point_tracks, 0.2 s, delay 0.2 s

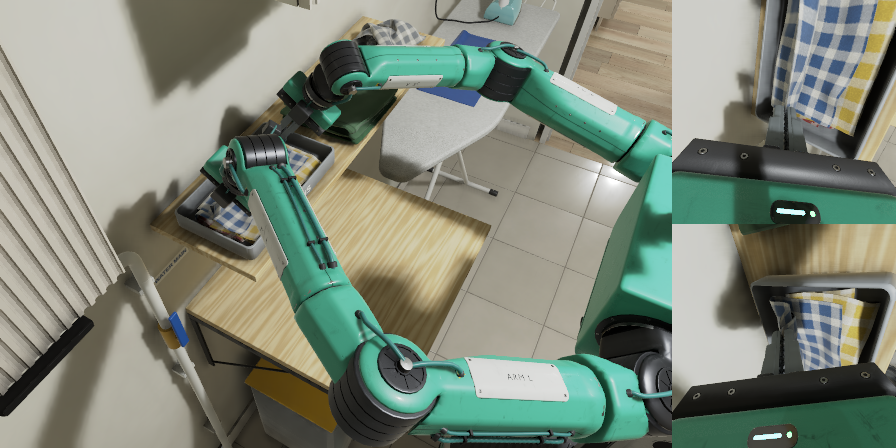R -104 -188 1084, -56 39 73, 71 68 19, 3. L -203 -49 969, -43 21 88, 71 68 18, 3. Base. Camera 1110, -1 -64 -77
0: (315.3, 95.4, 0.996)
1: (278.9, 124.9, 1.082)
2: (287.3, 133.0, 1.086)
10: (240.2, 176.2, 0.864)
11: (226.6, 199.8, 0.971)
12: (217.1, 191.1, 0.967)
base: (0.000, 0.000, 0.000)

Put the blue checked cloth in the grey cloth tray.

0: (323.3, 103.9, 1.000)
1: (288.3, 134.5, 1.087)
2: (297.7, 143.3, 1.091)
10: (250.1, 186.3, 0.868)
11: (238.9, 211.2, 0.976)
12: (228.3, 202.0, 0.973)
